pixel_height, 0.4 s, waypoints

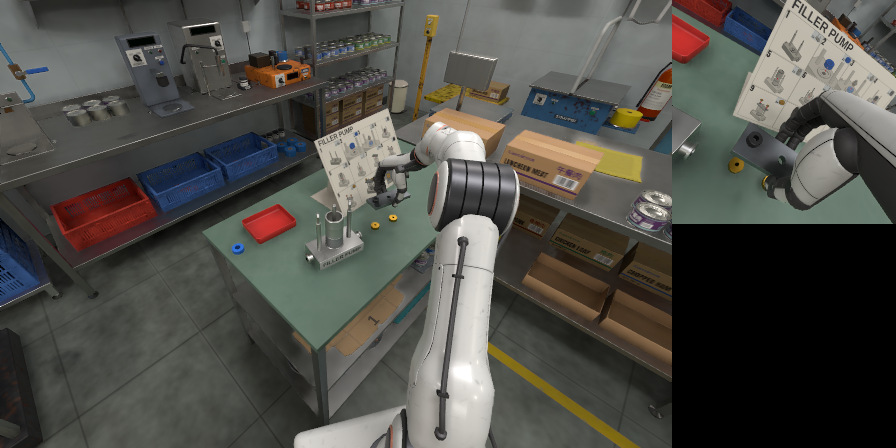R 181 614 815, -2 100 0, -50 -1 86, 50, tips 21 31 176, 34 102 178, 9 103 178, -14 60 80, -31 59 72. Base. Head -13 42. Camera 744, 0 67 74, 100 0 0

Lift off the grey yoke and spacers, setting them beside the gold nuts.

R385214046501500500485t502526494i498486497m500487496r500500500l501500500 B500500500 E500500
